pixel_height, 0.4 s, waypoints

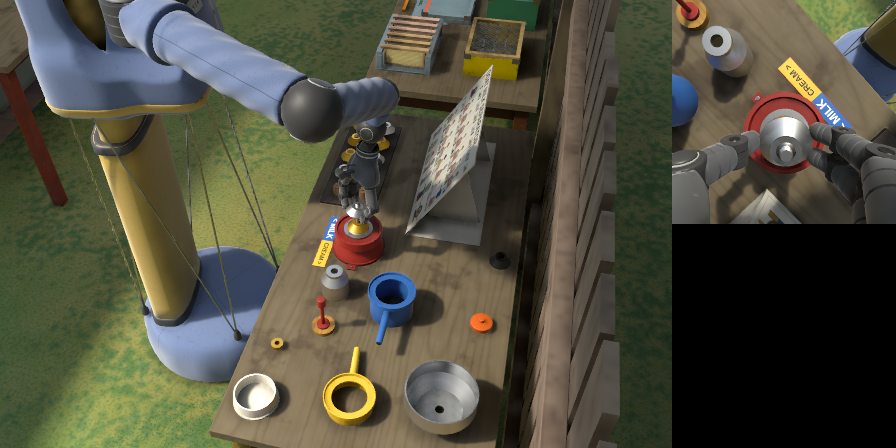R 4 1365 1423, -15 98 -9, -48 0 88, 52, tips 0 -37 176, 15 37 178, -15 37 178. Base. Camera 1507, -3 71 71, 100 4 0

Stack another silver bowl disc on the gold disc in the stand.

R357213124505500491485t500515496i500488497m500488497 B500501500
